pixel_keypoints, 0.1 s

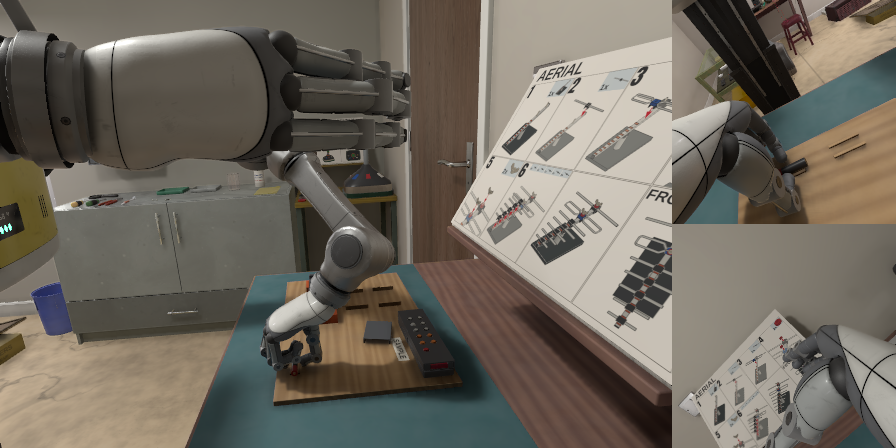R -15 -91 292, 49 -12 86, 87 6 -49, 104, tips 9 -10 133, 25 112 135, 7 113 135, -11 113 131. L -69 239 660, 4 93 36, 99 -10 14, 6, tips 17 -35 122, 19 -67 124, 6 -47 80, -11 -43 71. Base. Camera 410, -6 -97 -25

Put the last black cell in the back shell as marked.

R346261502416328501557304501 L452619500465708499453711500t500496500i500503500m500500499r500500500 B500500500
